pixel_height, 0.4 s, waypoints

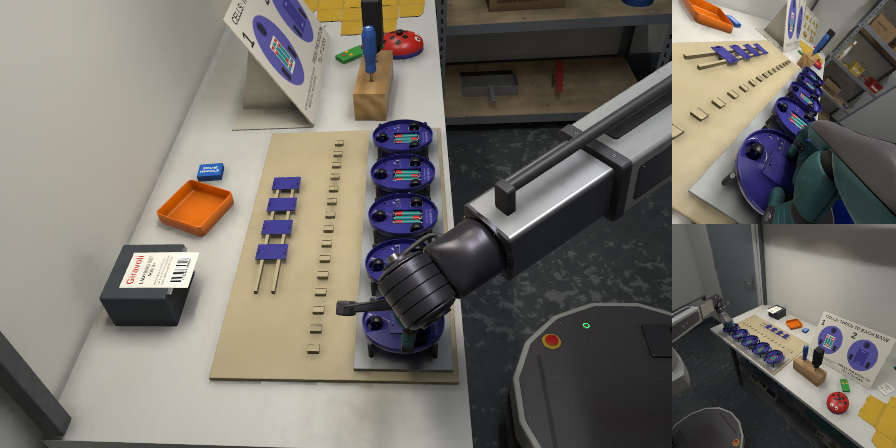R 33 735 537, -1 100 -5, 11 5 99, 24, tips 16 18 106, 17 77 105, 7 36 86, -9 31 77, -18 32 69. Base. Camera 778, -7 69 72, 100 10 0

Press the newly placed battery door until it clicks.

R407322053497505500494t501505498i500495500m500500500r500500500l500501501 B500500500
